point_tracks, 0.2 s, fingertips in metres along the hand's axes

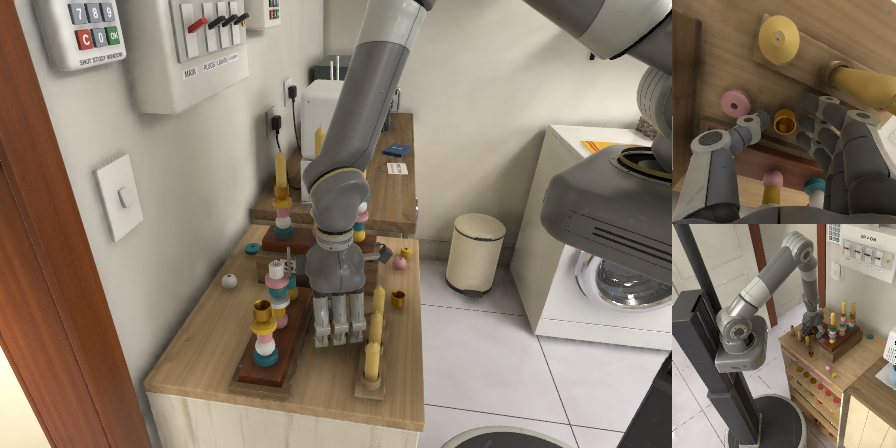R -5 182 773, -2 88 48, 19 48 -86, 39, tips 0 -32 176, 30 29 178, 0 30 178, -30 30 178. Base. Camera 564, 2 -87 -48
0: (333.1, 268.3, 0.715)
1: (329.2, 311.4, 0.798)
2: (335.2, 333.1, 0.748)
3 thumb: (0.000, -0.032, 0.176)
4 index: (0.030, 0.029, 0.178)
5 middle: (0.000, 0.030, 0.178)
6 ring: (-0.030, 0.030, 0.178)
base: (0.000, 0.000, 0.000)

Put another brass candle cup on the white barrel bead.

0: (333.1, 268.2, 0.715)
1: (329.7, 312.9, 0.794)
2: (334.8, 331.3, 0.751)
3 thumb: (0.000, -0.027, 0.176)
4 index: (0.030, 0.024, 0.178)
5 middle: (0.000, 0.025, 0.178)
6 ring: (-0.030, 0.021, 0.178)
